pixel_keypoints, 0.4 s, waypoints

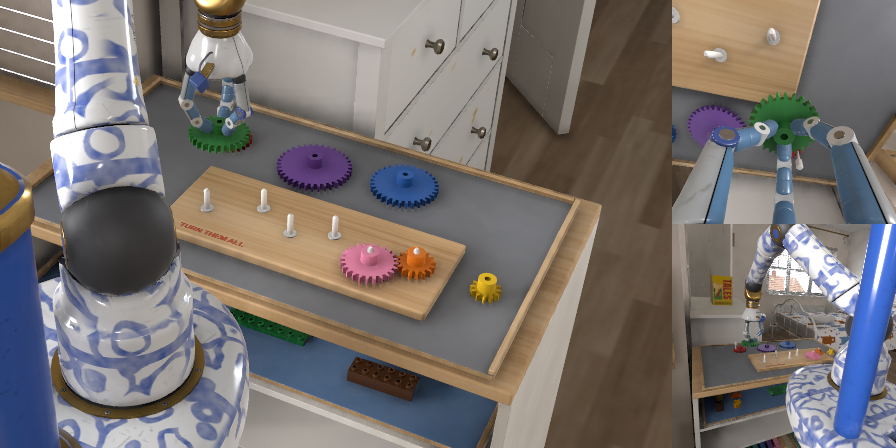R -166 -146 1602, -6 79 61, -74 -45 51, 17, tips 0 -16 146, 15 8 145, -14 8 146. Base. Camera 963, 5 -79 -61

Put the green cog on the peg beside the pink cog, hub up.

R460297449462417452452406449t500513494i483490490m518488489 B500500500
